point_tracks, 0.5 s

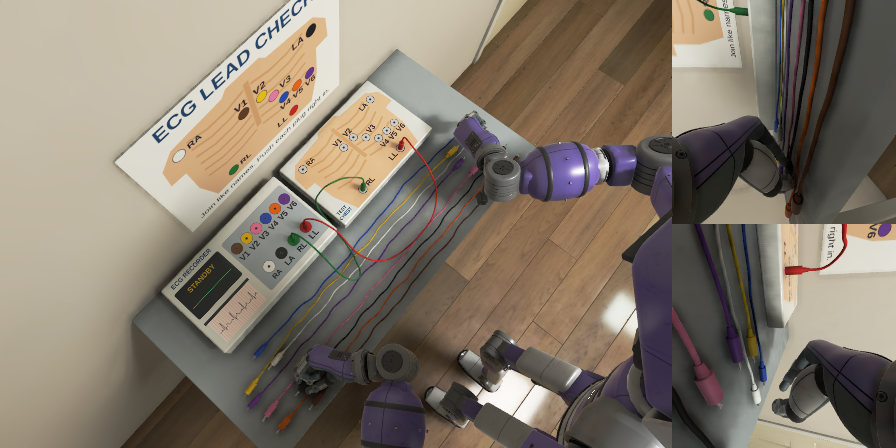R 343 -235 1117, 47 -47 74, -79 -60 12, 6, tips 15 32 124, 15 61 125, 6 43 74, -10 40 66. L -66 339 986, -57 73 38, 75 65 -12, 6, tips 15 -32 125, 15 -61 125, 6 -44 74, -10 -41 66. Base. Camera 1054, -1 -29 -96
0: (464.2, 142.7, 1.027)
1: (481.7, 128.6, 1.115)
2: (472.9, 122.5, 1.118)
3: (0.015, 0.032, 0.124)
4: (0.015, 0.061, 0.125)
5: (0.006, 0.043, 0.074)
6: (-0.010, 0.040, 0.066)
10: (336.1, 346.9, 0.940)
11: (308.6, 386.7, 0.984)
12: (299.6, 378.4, 0.987)
13: (0.015, -0.032, 0.125)
14: (0.015, -0.061, 0.125)
15: (0.006, -0.044, 0.074)
16: (-0.010, -0.041, 0.066)
base: (0.000, 0.000, 0.000)

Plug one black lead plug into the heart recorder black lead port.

0: (460.2, 148.2, 1.056)
1: (479.4, 135.1, 1.142)
2: (471.1, 128.5, 1.145)
3: (0.016, 0.032, 0.124)
4: (0.015, 0.062, 0.125)
10: (336.3, 347.1, 0.943)
11: (309.2, 386.8, 0.987)
12: (299.7, 378.0, 0.990)
13: (0.024, -0.031, 0.125)
16: (-0.010, -0.041, 0.065)
